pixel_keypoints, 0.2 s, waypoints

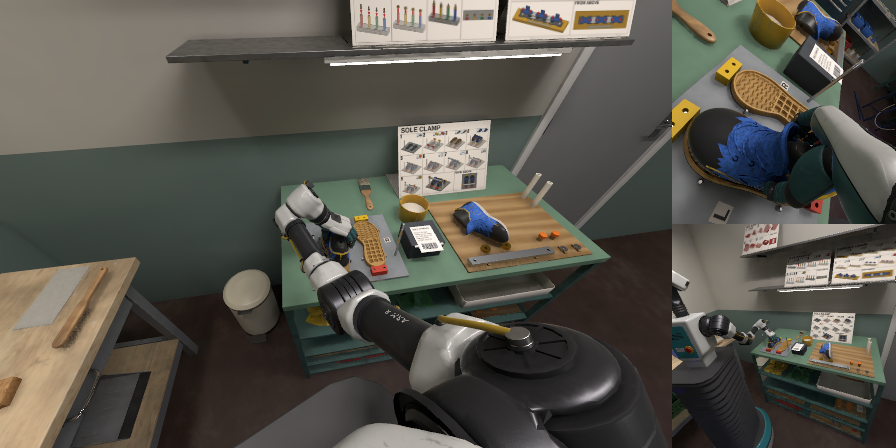R 4 52 837, -5 69 72, 99 -7 14, 57, tips 15 11 124, 21 83 125, 4 84 125, -13 84 122, -28 85 109. Base. Head -30 45. Camera 709, 0 -71 -71

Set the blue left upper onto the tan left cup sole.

R501484504491523504508520502t498532493i499486499m501492499r501496499l501496501 B500500500 E501500
